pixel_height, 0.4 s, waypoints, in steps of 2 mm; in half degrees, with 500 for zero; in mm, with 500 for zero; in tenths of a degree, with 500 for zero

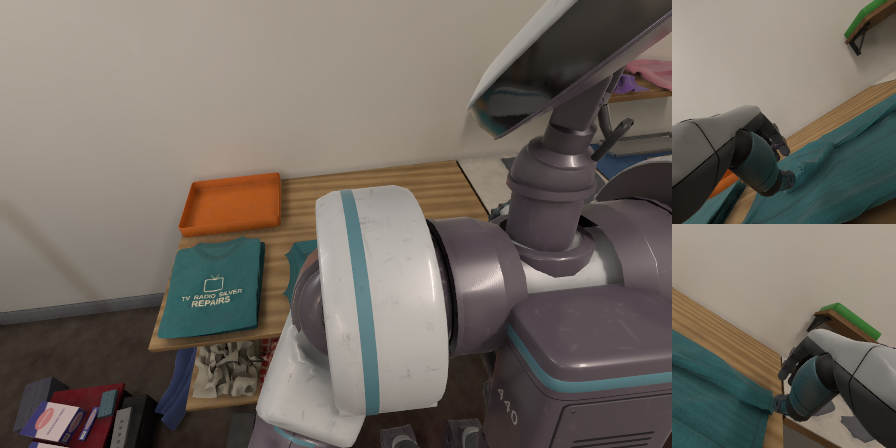R 447 794 746, -6 85 53, -8 -53 84, 26, tips 22 35 153, 30 81 154, 6 82 155. L -34 793 592, -5 78 62, 7 62 -78, 26, tips 21 -35 154, 30 -81 154, 6 -81 155. Base. Camera 1660, -5 71 71, 100 6 0

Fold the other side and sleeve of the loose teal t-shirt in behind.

R496226433500500500499t500500500i500501500m500500500 L341273433500500500499t500500500i500500500m500500500 B499500500
